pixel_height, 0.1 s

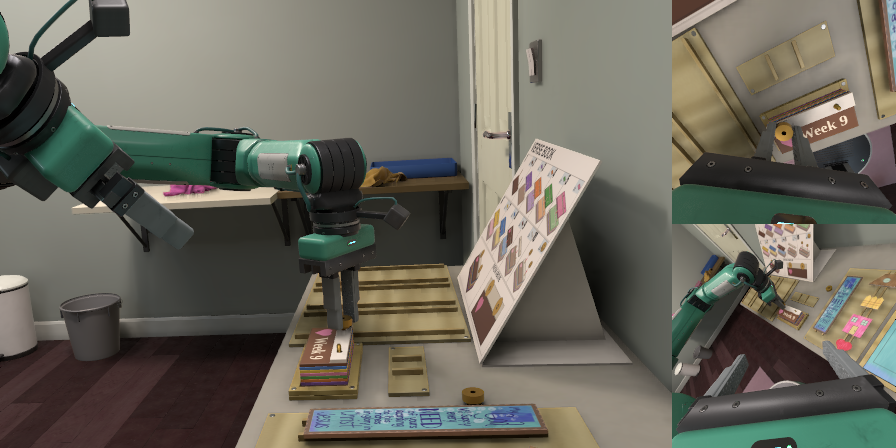R -174 72 564, 34 60 72, 63 42 -65, 110. L -9 293 873, 1 100 0, -63 0 -77, 25. Camera 354, -1 18 98, 100 6 0

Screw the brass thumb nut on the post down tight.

R139197282 L342316059501562500494
